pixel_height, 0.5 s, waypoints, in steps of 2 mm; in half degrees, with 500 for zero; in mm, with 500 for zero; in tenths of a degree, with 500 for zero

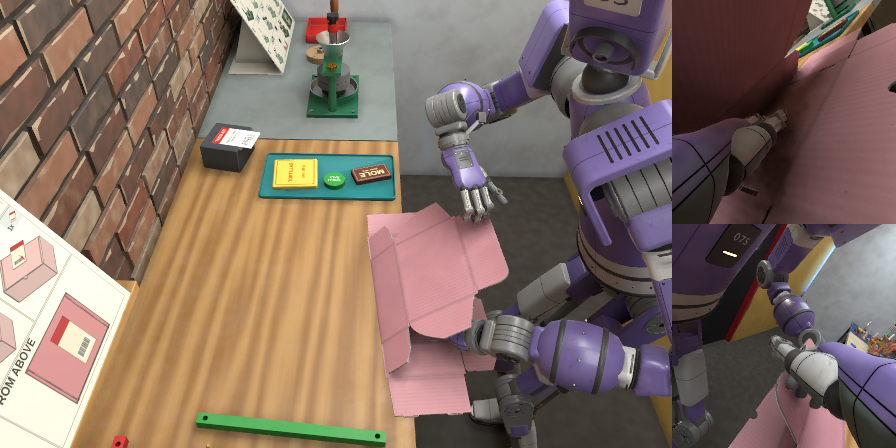R 277 815 903, 8 98 -15, 24 -17 -96, 0, tips 64 96 80, 23 81 104, 5 84 111, -13 79 106. L 200 1008 702, -19 97 15, 72 24 -65, 30, tips 55 -104 75, 27 -143 97, 4 -154 101, -18 -144 98. Base. Camera 1752, -1 69 73, 100 1 0

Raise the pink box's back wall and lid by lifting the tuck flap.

R450192495507531497500t500500500i500500501m500500500r500500500 L437347365495501492485t500500500i499511510m501515515r500506507 B500500500
